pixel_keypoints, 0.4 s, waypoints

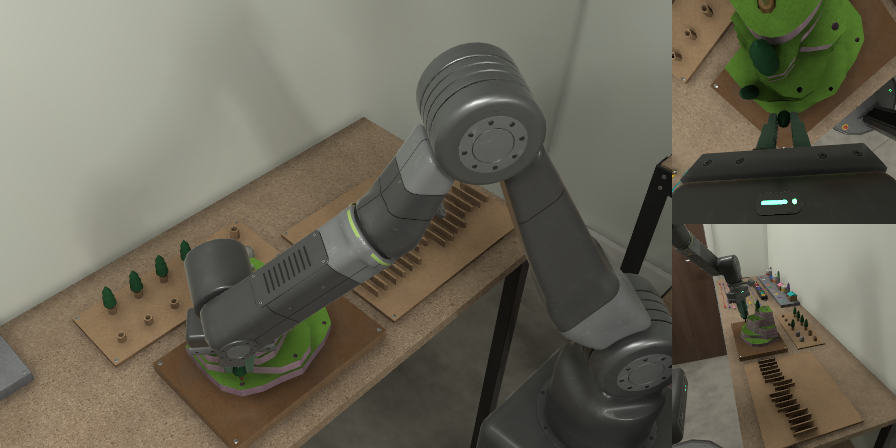R -136 193 1096, -1 58 81, 100 -5 4, 18. Base. Camera 972, -1 -73 -68

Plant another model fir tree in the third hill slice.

R394650508391711507415709507 B500500500
